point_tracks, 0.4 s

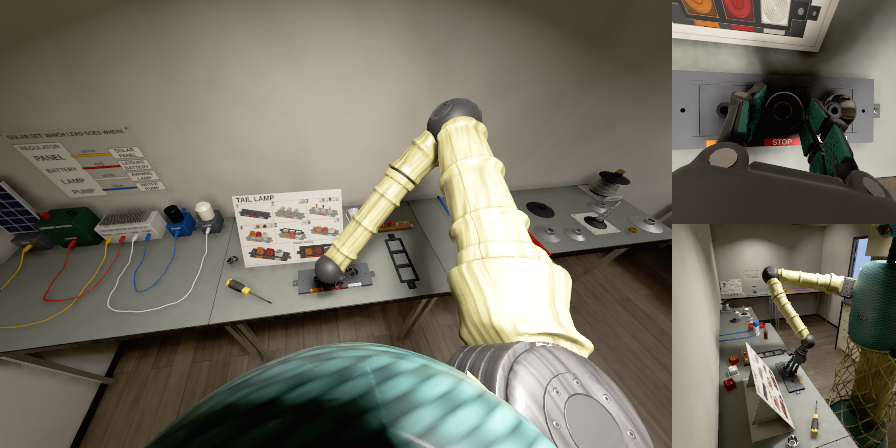R -7 197 872, 5 29 96, 99 9 -8, 55. Base. Head -22 46. Camera 808, 0 -69 -72
0: (331.1, 271.1, 0.757)
1: (323.8, 272.7, 0.875)
2: (342.8, 274.7, 0.869)
base: (0.000, 0.000, 0.000)
head: (-0.383, 0.804)

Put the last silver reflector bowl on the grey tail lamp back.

0: (325.7, 265.4, 0.734)
1: (318.1, 267.5, 0.853)
2: (340.5, 270.3, 0.844)
head: (-0.382, 0.804)
